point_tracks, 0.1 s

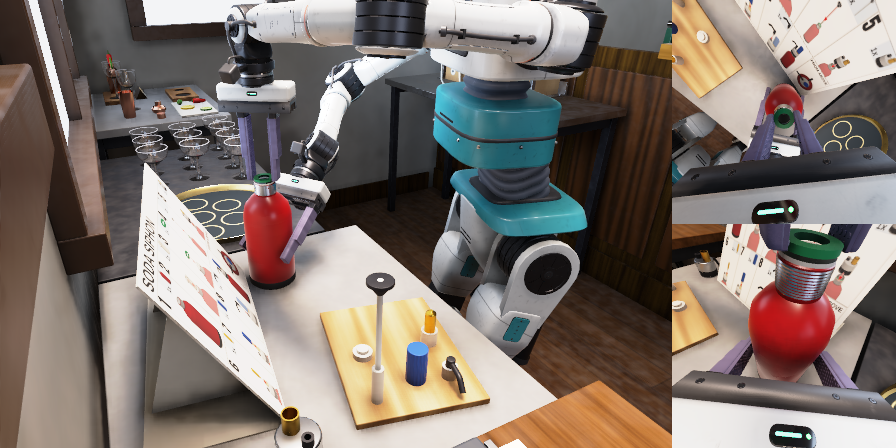R -140 50 980, -42 84 -35, -85 -22 48, 93. L -135 -94 920, 2 89 45, -98 -6 16, 36. Base. Camera 1295, -2 -89 -45
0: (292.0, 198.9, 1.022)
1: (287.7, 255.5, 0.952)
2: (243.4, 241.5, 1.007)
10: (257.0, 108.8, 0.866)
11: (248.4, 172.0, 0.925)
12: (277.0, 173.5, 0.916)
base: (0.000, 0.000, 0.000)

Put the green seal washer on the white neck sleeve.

0: (292.1, 198.4, 1.021)
1: (285.6, 254.4, 0.955)
2: (245.3, 241.6, 1.004)
10: (257.1, 108.8, 0.867)
11: (243.3, 171.8, 0.927)
12: (282.2, 173.8, 0.914)
